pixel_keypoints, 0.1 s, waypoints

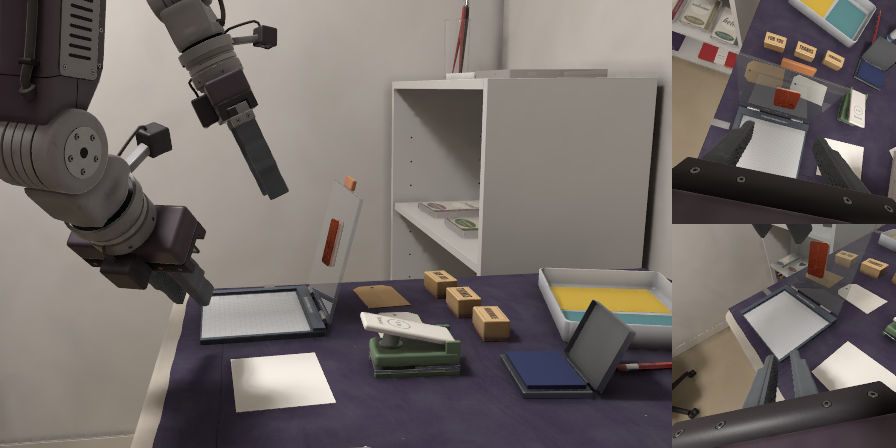R -159 73 733, 23 50 83, 96 4 -29, 20. L -82 -49 856, 42 89 18, 20 10 -97, 82. Camera 297, -1 -98 -20

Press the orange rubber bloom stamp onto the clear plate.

done
